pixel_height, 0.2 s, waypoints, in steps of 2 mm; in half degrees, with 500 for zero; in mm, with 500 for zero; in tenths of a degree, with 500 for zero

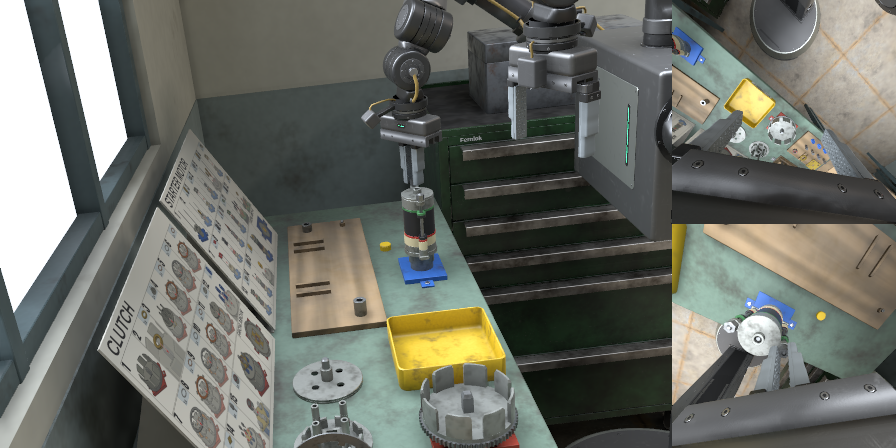R 95 510 1411, 0 100 0, -69 0 72, 12. L 254 330 1013, 0 100 0, 53 0 -85, 110. Base. Camera 1490, -4 39 92, 99 10 0

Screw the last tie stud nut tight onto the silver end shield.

R413176489500564500496 L550137580500500500500 B500500500
